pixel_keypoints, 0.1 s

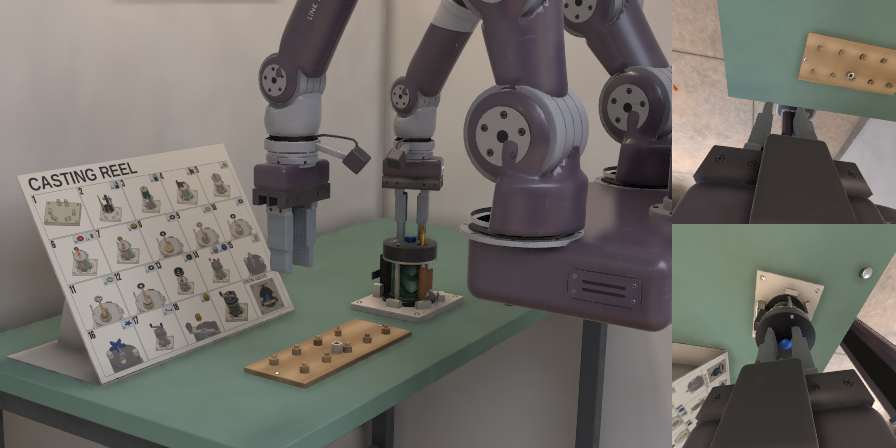R 125 11 1721, -1 98 20, 98 5 -20, 23. L -55 44 1294, -1 98 21, 59 -16 79, 32. Base. Camera 1348, 1 -98 -21

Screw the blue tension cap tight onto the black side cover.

R574402500556508496588508504 L456409500 B500500500
